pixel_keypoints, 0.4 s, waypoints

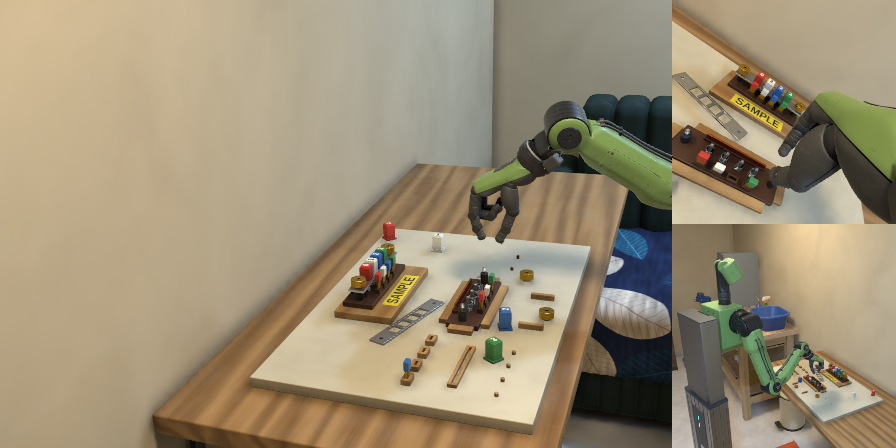R 263 17 1479, -1 93 36, -92 -15 37, 6, tips 15 31 125, 15 62 125, 7 43 74, -10 40 66. Base. Camera 1491, -5 -94 -34

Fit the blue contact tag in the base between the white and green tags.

R658413500661516499644511501t500499500i500500500m500500500r500500500 B500500523
